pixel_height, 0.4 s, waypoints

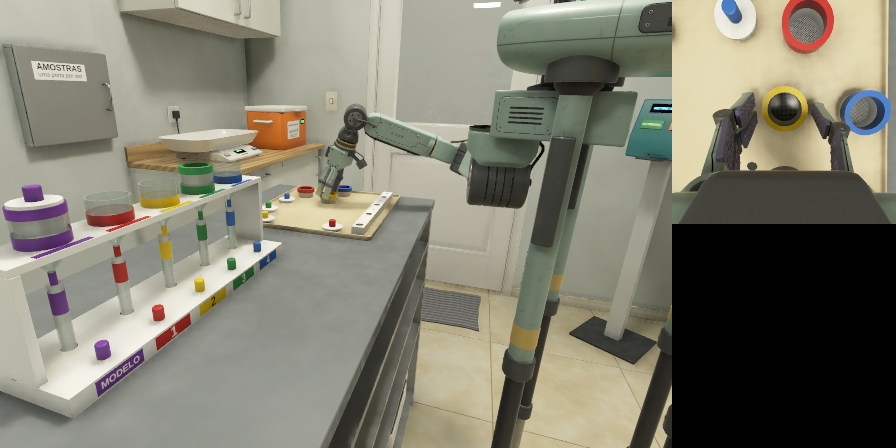R -17 298 1228, -31 94 15, 45 0 89, 72. Base. Camera 343, 1 32 95, 100 -2 0

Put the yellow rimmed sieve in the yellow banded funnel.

R328190042500500500500 B500500500
